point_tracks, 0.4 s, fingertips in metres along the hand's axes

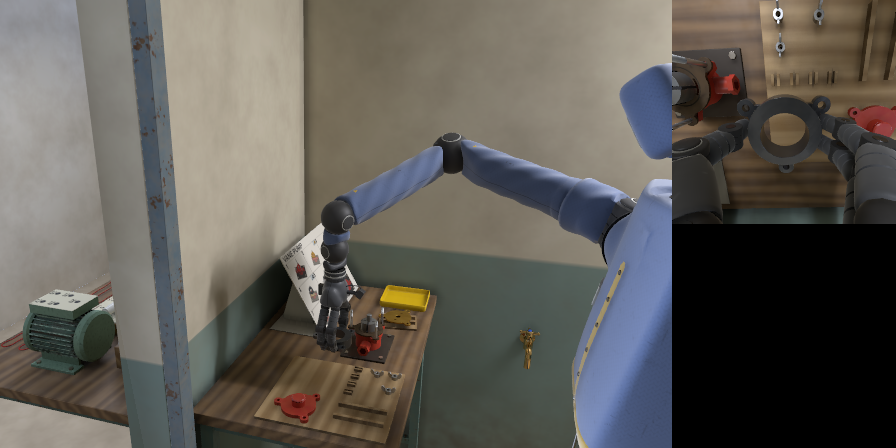R 0 318 1517, 1 95 31, -38 29 -88, 83, tips 0 -53 176, 15 52 178, -15 52 178. Base. Camera 882, 1 -95 -30
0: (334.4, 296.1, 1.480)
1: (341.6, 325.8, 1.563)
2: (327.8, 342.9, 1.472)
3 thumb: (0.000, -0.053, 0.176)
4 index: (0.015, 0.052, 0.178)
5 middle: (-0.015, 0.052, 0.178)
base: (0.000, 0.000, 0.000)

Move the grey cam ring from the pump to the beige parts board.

0: (324.5, 321.1, 1.462)
1: (331.2, 351.3, 1.537)
2: (318.8, 367.3, 1.460)
3 thumb: (0.000, -0.024, 0.171)
4 index: (0.015, 0.028, 0.175)
5 middle: (-0.015, 0.027, 0.174)
base: (0.000, 0.000, 0.001)
